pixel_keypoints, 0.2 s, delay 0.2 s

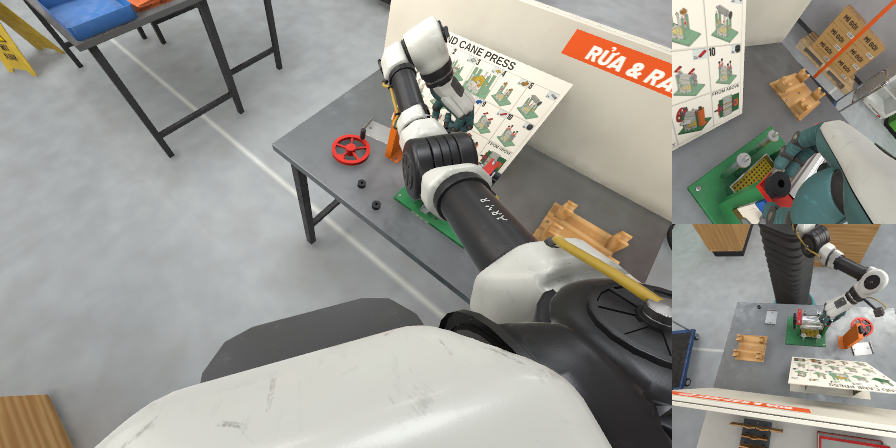R 284 -249 732, 0 49 87, 92 34 -19, 34, tips 15 22 124, 23 71 125, 6 71 125, -10 40 65, -22 39 59. Base. Camera 733, 0 -48 -88

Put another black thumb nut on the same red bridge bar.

R630269439597336446624342451t500495500i500505500m500505500r500500500l500500501 B500500500
